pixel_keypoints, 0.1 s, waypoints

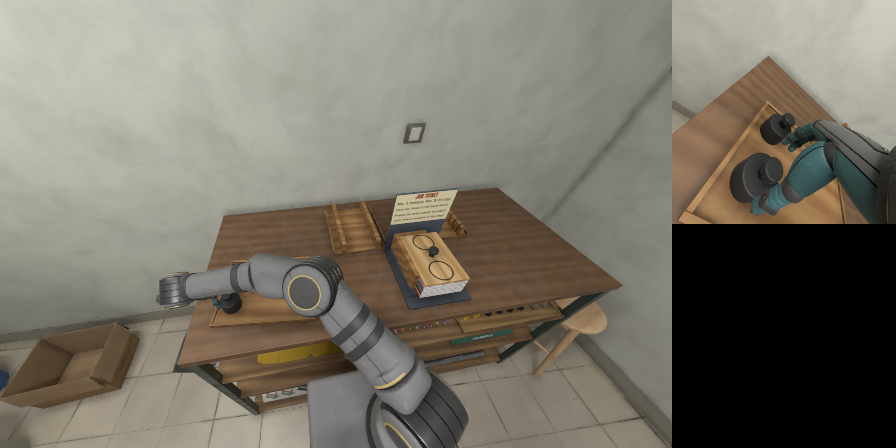R -337 208 681, 0 74 67, 10 -66 74, 73, tips 13 -4 105, 17 82 106, 3 82 105. Base. Camera 695, 0 -74 -67

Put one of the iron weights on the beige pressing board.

R379578542386634534400589540t500500500i500500500m500500500 B500500500
